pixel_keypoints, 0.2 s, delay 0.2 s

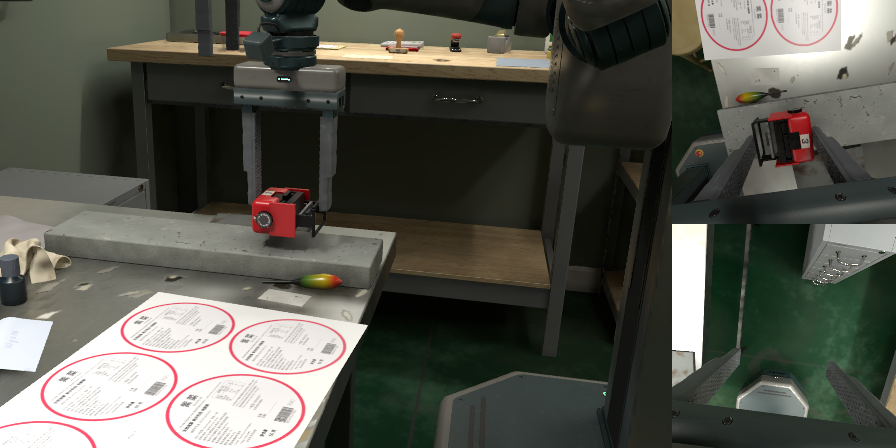R -213 -325 1326, -3 95 31, 21 -30 93, 128. L -59 -34 924, -2 95 31, -98 -9 20, 81. Camera 353, 3 -95 -31

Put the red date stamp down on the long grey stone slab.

R382138500369239500397230500 L453334505418469504489478505
